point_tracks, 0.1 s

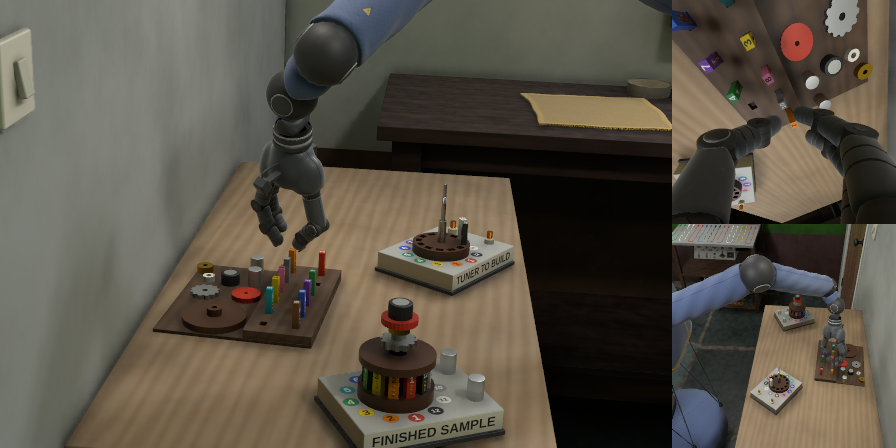R -69 19 1794, -2 79 61, -77 -40 49, 21, tips 0 -14 176, 15 20 178, -15 39 178. Base. Camera 718, 4 -94 -33
0: (291.7, 173.4, 1.721)
1: (301.5, 239.8, 1.784)
2: (282.4, 229.4, 1.804)
3: (0.000, -0.014, 0.176)
4: (0.015, 0.020, 0.178)
5: (-0.015, 0.039, 0.178)
base: (0.000, 0.000, 0.000)

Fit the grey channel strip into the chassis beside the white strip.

0: (292.5, 178.0, 1.724)
1: (301.6, 244.4, 1.787)
2: (282.5, 233.8, 1.807)
3: (0.000, -0.014, 0.177)
